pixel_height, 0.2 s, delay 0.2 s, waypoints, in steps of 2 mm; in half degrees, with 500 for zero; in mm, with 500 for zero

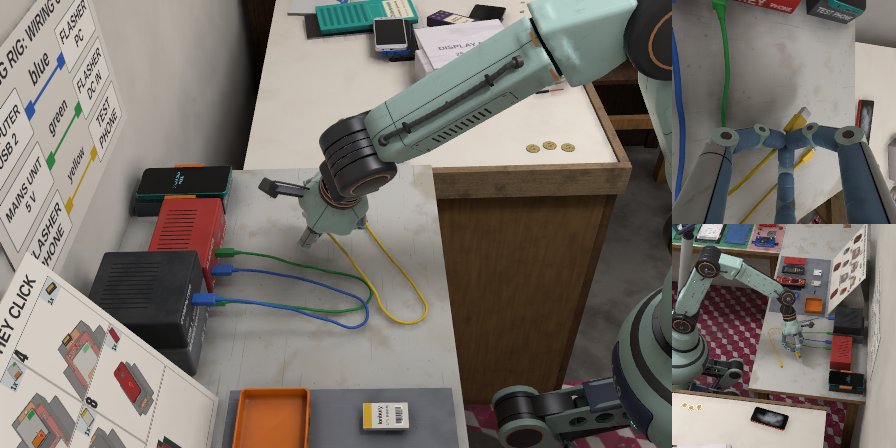R -58 695 759, -24 85 46, 59 -26 77, 1, tips 0 -7 132, 9 5 129, -6 7 133. Camera 1535, -3 67 74, 100 5 0

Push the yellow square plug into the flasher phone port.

R303217422504448507499t500506497i497499499m508492494
